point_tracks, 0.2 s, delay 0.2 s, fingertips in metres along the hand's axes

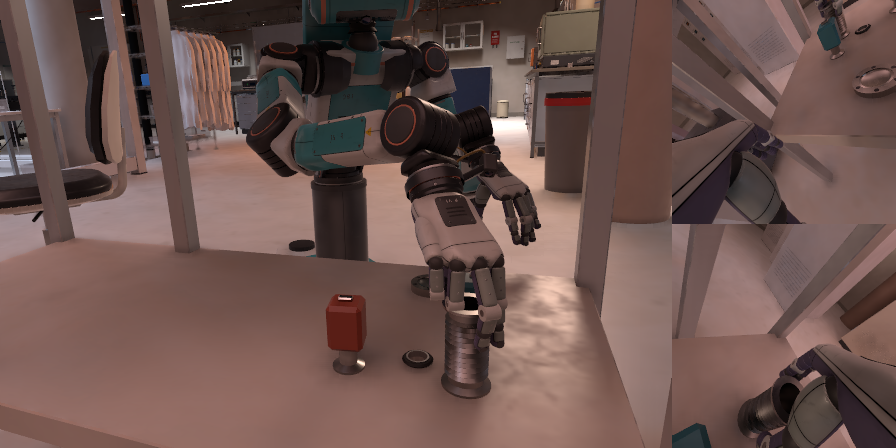R 145 102 511, 5 96 27, 22 26 -94, 67, tips 15 6 122, 24 89 123, 6 89 123, -9 31 78, -19 32 71. L 312 15 908, 5 96 27, -42 -23 88, 93, tips 15 10 122, 21 -103 119, 4 -105 123, -13 -106 119, -28 -102 98. Camera 777, -5 -96 -27
0: (472.4, 209.9, 0.479)
1: (450.8, 300.2, 0.553)
2: (489.9, 336.3, 0.470)
3 thumb: (0.015, 0.006, 0.122)
4 index: (0.024, 0.089, 0.123)
5 middle: (0.006, 0.089, 0.123)
6 ring: (-0.009, 0.031, 0.078)
7 little: (-0.019, 0.032, 0.071)
10: (499.4, 169.4, 0.875)
11: (476.5, 224.2, 0.958)
12: (518.8, 238.6, 0.859)
13 thumb: (0.015, 0.010, 0.122)
14 index: (0.021, -0.103, 0.119)
15 middle: (0.004, -0.105, 0.123)
16 ring: (-0.013, -0.106, 0.119)
17 little: (-0.028, -0.102, 0.098)

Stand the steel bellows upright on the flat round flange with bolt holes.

0: (471.2, 209.9, 0.478)
1: (452.0, 302.3, 0.547)
2: (485.7, 333.4, 0.476)
3 thumb: (0.015, 0.012, 0.122)
4 index: (0.023, 0.083, 0.123)
5 middle: (0.006, 0.081, 0.123)
6 ring: (-0.009, 0.032, 0.077)
7 little: (-0.018, 0.032, 0.071)
10: (499.2, 169.4, 0.875)
11: (476.4, 224.2, 0.958)
12: (518.6, 238.6, 0.858)
